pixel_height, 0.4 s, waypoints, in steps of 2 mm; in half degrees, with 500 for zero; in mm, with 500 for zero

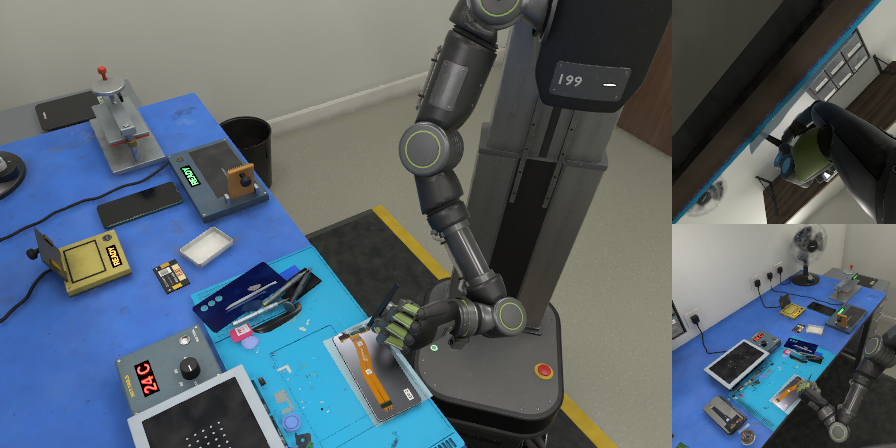R 54 692 520, -89 -13 44, -40 -25 -88, 0, tips 17 42 98, 22 56 95, 7 50 61, -12 48 55, -26 45 51. Camera 1502, -1 69 73, 100 1 0

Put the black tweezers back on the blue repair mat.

R374313404499500502500t504512494i504486485m500500500r500500501l500500501
